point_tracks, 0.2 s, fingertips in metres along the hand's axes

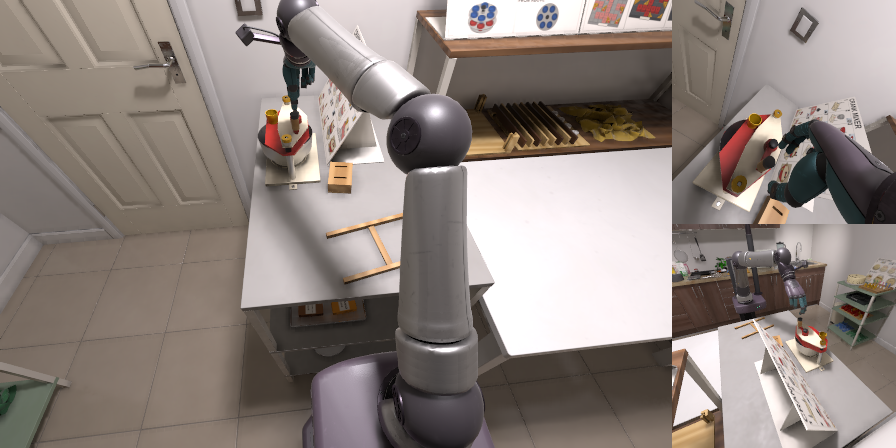R -107 -319 744, -7 63 77, -11 -77 63, 49, tips 15 15 124, 23 79 126, 6 79 125, -10 40 66, -22 39 60. Base. Camera 634, 0 -62 -78
0: (290.6, 45.9, 0.652)
1: (293.3, 104.9, 0.722)
2: (292.7, 91.2, 0.766)
3 thumb: (0.015, 0.015, 0.124)
4 index: (0.023, 0.079, 0.126)
5 middle: (0.006, 0.079, 0.125)
6 ring: (-0.010, 0.040, 0.066)
7 little: (-0.022, 0.039, 0.060)
base: (0.000, 0.000, 0.000)

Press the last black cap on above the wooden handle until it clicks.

0: (291.3, 30.7, 0.610)
1: (294.1, 95.0, 0.680)
2: (293.4, 81.0, 0.724)
3 thumb: (0.015, 0.014, 0.124)
